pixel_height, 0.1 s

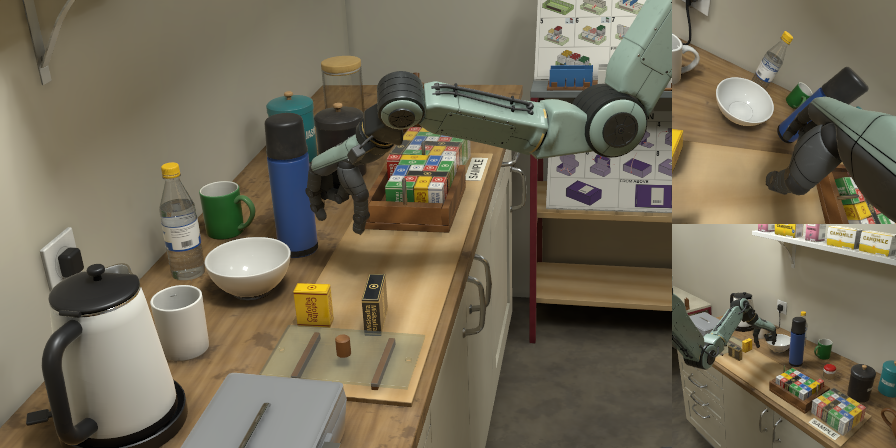R -50 652 1419, -3 100 4, -75 -5 66, 41, tips 19 15 148, 20 98 150, 8 52 89, -13 48 79. Camera 776, -4 42 91, 100 9 0

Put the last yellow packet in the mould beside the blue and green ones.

R329230125499481500501t500500500i500500500m500500500r500500499
